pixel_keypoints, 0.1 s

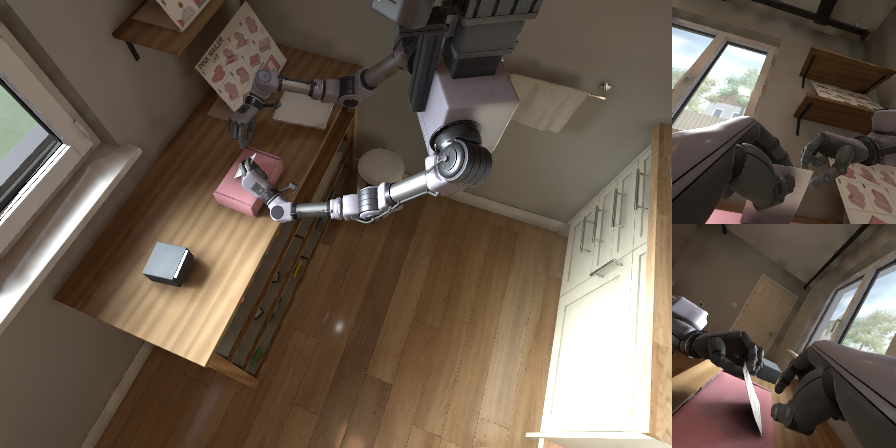R -334 -289 1439, -16 89 43, -46 32 -83, 4, tips 14 33 124, 22 60 125, 5 43 74, -11 40 66, -27 37 59. L -302 -219 1410, -35 -71 61, 67 27 70, 1, tips 15 -39 122, 21 -54 123, 5 -56 123, -12 -43 56, -27 -39 52. Base. Camera 1286, -2 -47 -88

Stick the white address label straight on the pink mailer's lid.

R410330500411379503404380497t500499500i500501500m500500500r500500500l500500500 L422439499418408502411404497t500506502i500494502m500496501r500502506l500500505 B500500500
